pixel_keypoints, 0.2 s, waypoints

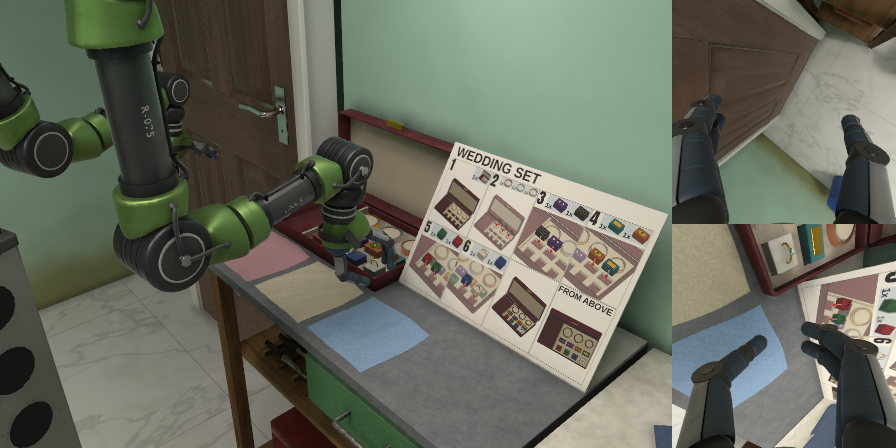R 73 86 1167, 51 64 58, 76 -64 4, 37, tips 0 -28 145, 12 27 147, -12 26 147. L -341 -115 1524, 27 57 77, -43 79 -43, 126, tips 0 75 145, 12 -74 147, -12 -74 147. Camera 1514, -4 -88 -47

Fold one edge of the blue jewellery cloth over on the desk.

R506505499524586495552558489t500500500i500500500m500499500 L337379500344463500376395500
